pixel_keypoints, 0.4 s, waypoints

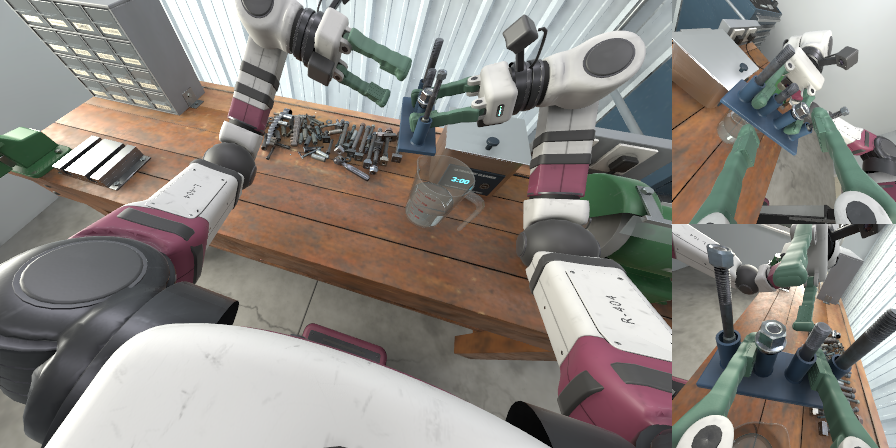R 142 -193 376, -91 2 41, 21 -84 50, 53. L 84 -225 356, 91 40 15, 15 3 -99, 63. Camera 505, 0 -51 -86

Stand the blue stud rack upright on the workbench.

R672298491583343498584310486 L490215497558286560550280510
